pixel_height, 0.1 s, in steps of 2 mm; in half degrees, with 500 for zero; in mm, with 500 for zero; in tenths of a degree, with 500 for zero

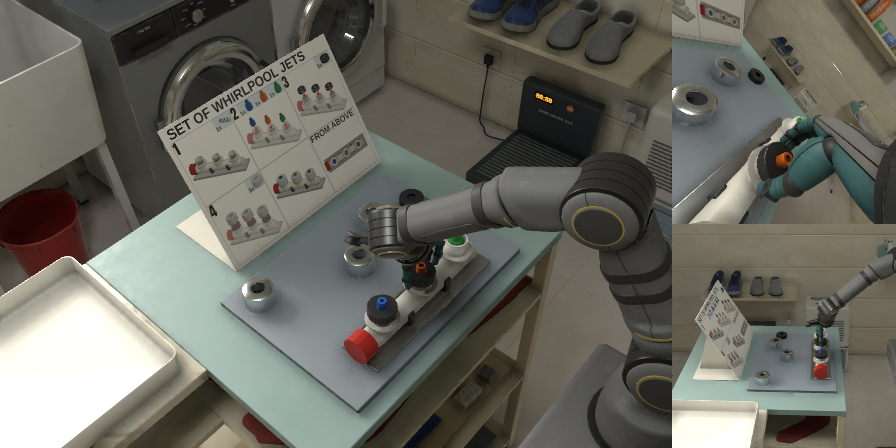R 86 907 800, 0 100 0, 59 0 81, 57, tips 13 5 105, 18 74 105, 3 74 106. Base. Camera 1849, -4 70 71, 100 6 0

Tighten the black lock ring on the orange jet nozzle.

R419270471500425500501t500499500i500501500m500500500 B500500500
